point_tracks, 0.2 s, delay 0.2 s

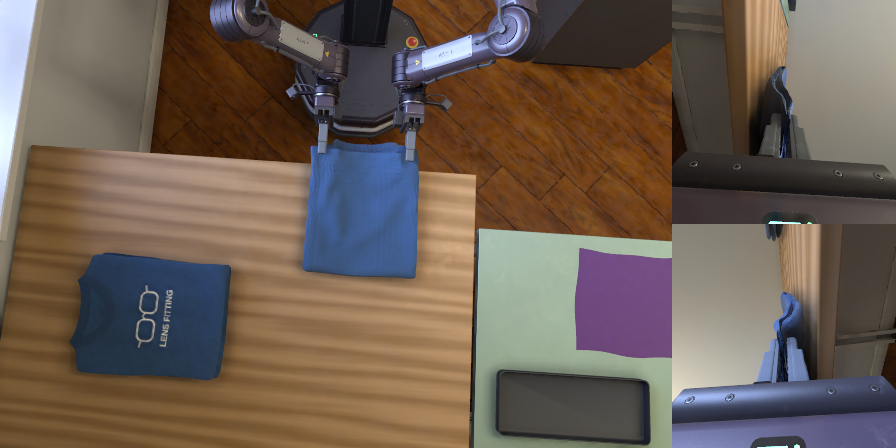R -35 -186 1268, -6 100 -7, 0 7 100, 7. L 184 -167 1267, -7 99 -7, 0 -7 -100, 7. Base. Camera 2074, 1 -14 -99
0: (324.4, 102.1, 1.277)
1: (321.1, 147.5, 1.255)
2: (321.4, 150.0, 1.282)
10: (411.2, 109.5, 1.275)
11: (409.1, 155.3, 1.253)
12: (407.5, 157.5, 1.280)
base: (0.000, 0.000, 0.000)

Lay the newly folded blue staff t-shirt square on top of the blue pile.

0: (324.2, 96.6, 1.241)
1: (320.8, 143.6, 1.222)
2: (321.0, 145.5, 1.242)
10: (413.5, 104.2, 1.240)
11: (411.2, 151.4, 1.221)
12: (409.9, 153.2, 1.241)
